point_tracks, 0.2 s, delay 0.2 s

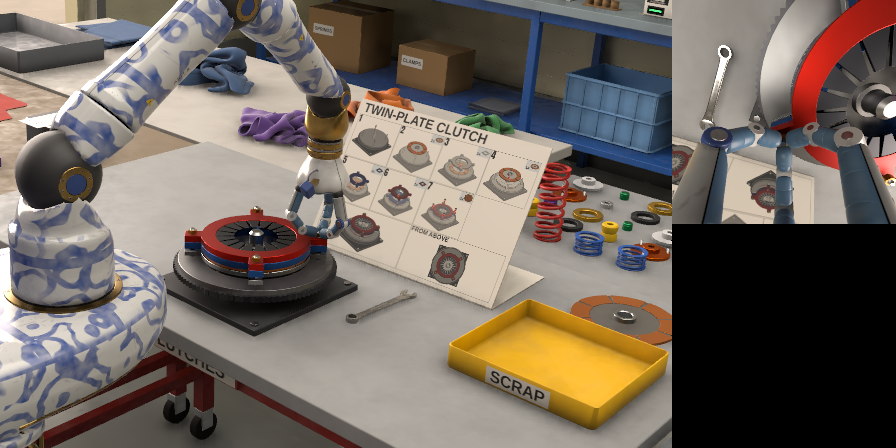R -29 20 1864, -7 93 37, -69 -31 66, 8, tips 0 -12 132, 10 6 132, -10 6 132. Base. Camera 822, 6 -93 -37
0: (322.6, 169.6, 1.819)
1: (323.9, 237.2, 1.855)
2: (313.1, 232.1, 1.873)
3: (0.000, -0.012, 0.132)
4: (0.010, 0.006, 0.132)
5: (-0.010, 0.006, 0.132)
base: (0.000, 0.000, 0.000)

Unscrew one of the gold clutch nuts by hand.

0: (322.3, 170.3, 1.820)
1: (324.1, 235.2, 1.866)
2: (312.8, 235.4, 1.863)
3: (0.000, -0.007, 0.129)
4: (0.004, 0.002, 0.128)
5: (-0.004, 0.002, 0.127)
